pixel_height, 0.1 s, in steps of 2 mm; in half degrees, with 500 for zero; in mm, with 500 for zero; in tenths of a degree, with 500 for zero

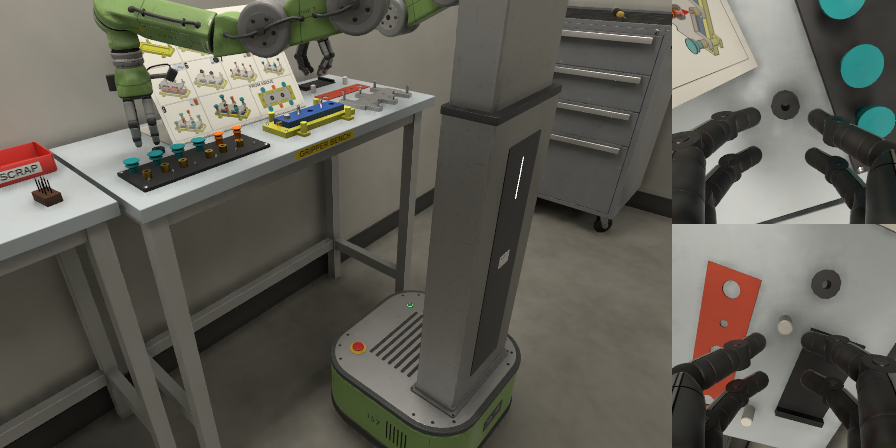R -71 331 1501, 1 100 0, -92 1 38, 27, tips 18 -21 146, 18 22 147, -18 22 147, -18 -22 147. L -424 350 990, 0 100 0, 37 0 -93, 37, tips 18 26 147, 18 -27 147, -18 -26 147, -18 27 147. Base. Camera 1258, -1 51 86, 100 2 0

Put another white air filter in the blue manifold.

R314072459500501501501t500500500i500500500m500500500r500500500 L145134454500500500499i500500500m500500500r500500500 B500500500
